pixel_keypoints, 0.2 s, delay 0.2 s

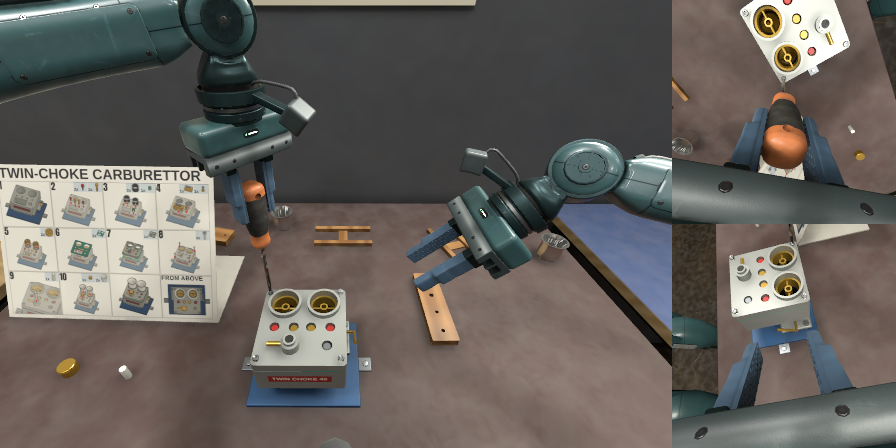R 117 60 420, -72 55 42, 0 -61 79, 43. L -108 -22 403, 0 80 60, -68 44 -58, 31. Base. Head 0 37. Camera 519, 0 -80 -60

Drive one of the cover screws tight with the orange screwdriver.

R665490500 L401336501418479519418466484 B500500500
